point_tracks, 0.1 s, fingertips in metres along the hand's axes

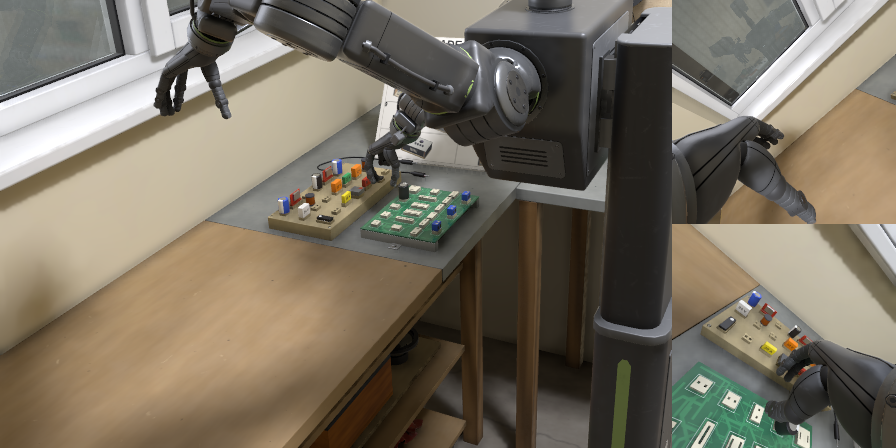R 102 -95 1760, 9 90 44, -77 -21 60, 33, tips 12 16 104, 20 62 106, 5 62 105, -8 34 55, -18 33 50. L -206 -173 1244, 9 89 44, 86 16 -49, 81, tips 13 10 103, 18 -89 104, 3 -90 105, -11 -90 102, -24 -88 86. Base. Camera 796, -9 -89 -44
0: (379.3, 125.4, 1.707)
1: (393.2, 180.9, 1.744)
2: (372.9, 176.4, 1.776)
3 thumb: (0.012, 0.016, 0.104)
4 index: (0.020, 0.062, 0.106)
5 middle: (0.005, 0.062, 0.105)
6 ring: (-0.008, 0.034, 0.055)
7 little: (-0.018, 0.033, 0.050)
10: (185.2, 29.3, 1.191)
11: (225.0, 111.6, 1.219)
12: (173.1, 105.6, 1.268)
13 thumb: (0.013, 0.010, 0.103)
14 index: (0.018, -0.089, 0.104)
15 middle: (0.003, -0.090, 0.105)
16 ring: (-0.011, -0.090, 0.102)
17 little: (-0.024, -0.088, 0.086)
base: (0.000, 0.000, 0.000)

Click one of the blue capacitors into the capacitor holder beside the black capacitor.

0: (345.8, 128.1, 1.707)
1: (359.8, 183.8, 1.744)
2: (341.0, 178.6, 1.777)
3 thumb: (0.013, 0.016, 0.104)
4 index: (0.021, 0.063, 0.106)
10: (185.0, 29.4, 1.191)
11: (224.9, 111.7, 1.219)
12: (173.0, 105.7, 1.268)
